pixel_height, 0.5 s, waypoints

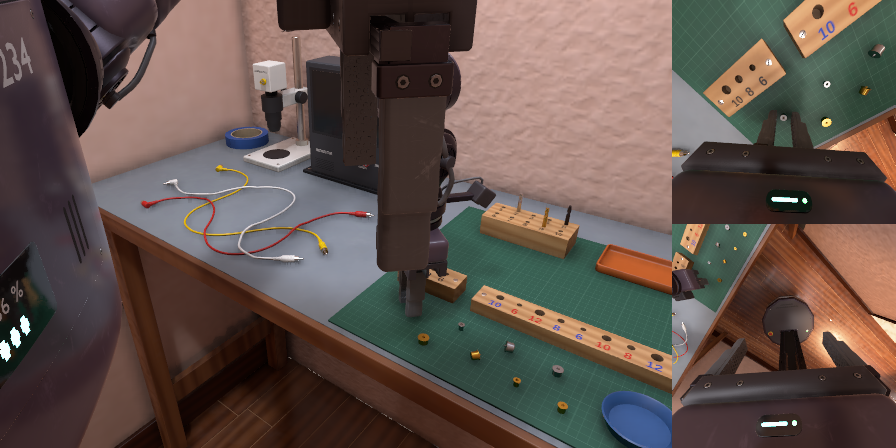R 19 103 234, 0 100 0, 11 0 -99, 110. L 90 404 525, 0 100 0, 17 0 -99, 20. Camera 421, -1 48 88, 100 2 0

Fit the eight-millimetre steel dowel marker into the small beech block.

R376182318500500500500 L409299018500500500494
